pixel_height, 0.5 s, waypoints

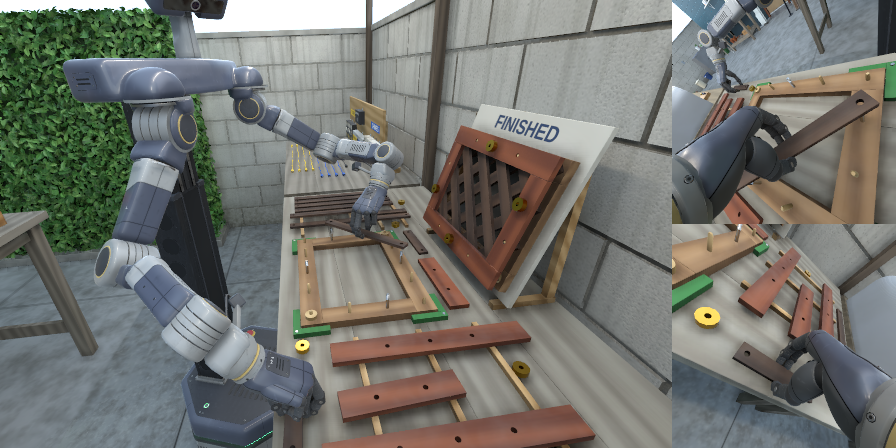R -92 521 366, 0 100 0, 100 0 8, 26, tips 15 25 124, 23 65 125, 6 65 125, -10 42 56, -22 42 51. L 65 447 873, 0 100 -1, 63 1 78, 26, tips 15 -25 124, 24 -66 125, 6 -66 125, -10 -42 56, -22 -42 51. Base. Camera 536, -2 43 90, 100 4 0

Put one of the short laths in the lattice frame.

R294407013500500500485t501513497i499495499m500495498r500500500l500500500 L363233081500499499485t501489498i499506498m500506498r500500500l501501501 B500500500
